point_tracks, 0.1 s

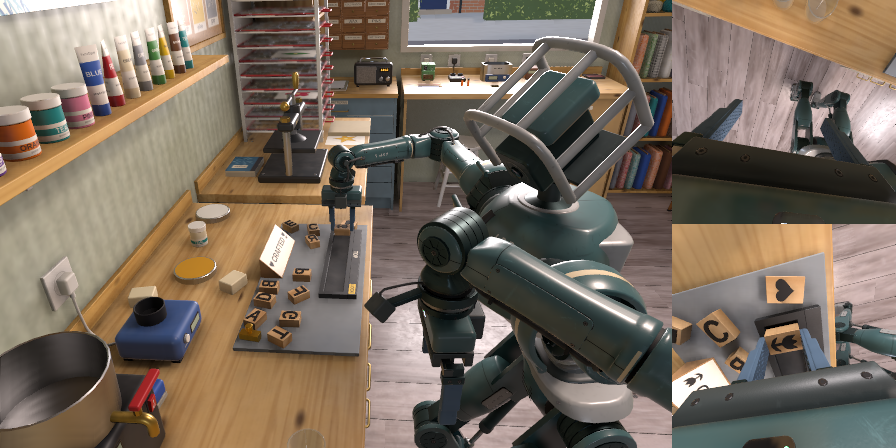R 19 6 1390, 2 88 47, 100 2 -9, 44. L 134 201 627, 2 88 48, 0 -48 88, 110. Base. Camera 721, -2 -88 -48
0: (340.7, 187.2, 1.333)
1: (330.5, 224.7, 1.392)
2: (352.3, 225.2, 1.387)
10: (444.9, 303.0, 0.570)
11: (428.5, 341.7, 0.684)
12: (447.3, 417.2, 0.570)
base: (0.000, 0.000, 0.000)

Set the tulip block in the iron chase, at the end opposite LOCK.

0: (340.8, 189.8, 1.338)
1: (332.4, 227.1, 1.397)
2: (350.3, 227.6, 1.392)
10: (444.9, 303.1, 0.570)
11: (428.5, 341.7, 0.684)
12: (447.3, 417.3, 0.570)
